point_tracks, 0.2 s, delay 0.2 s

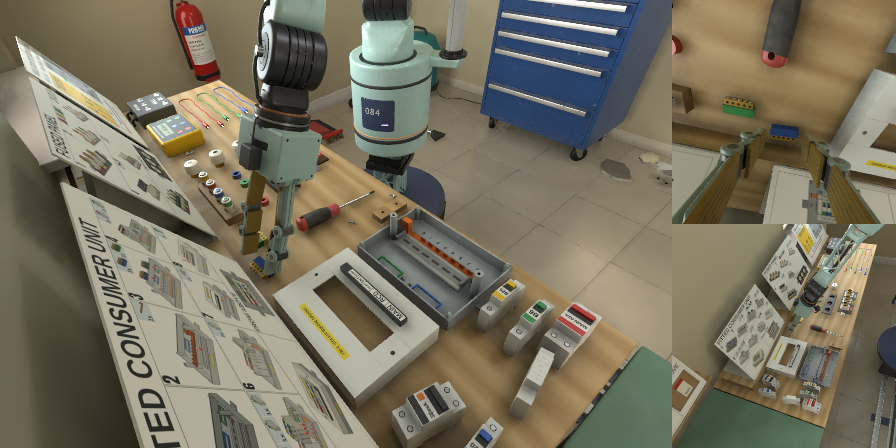R -139 52 687, -21 88 41, 68 44 -58, 64. Base. Camera 534, -10 -73 -67
0: (269.8, 191.6, 0.637)
1: (248.5, 240.1, 0.711)
2: (273.9, 261.8, 0.663)
base: (0.000, 0.000, 0.000)

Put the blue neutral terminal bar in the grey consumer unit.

0: (270.1, 191.1, 0.637)
1: (248.2, 239.3, 0.712)
2: (274.6, 261.8, 0.661)
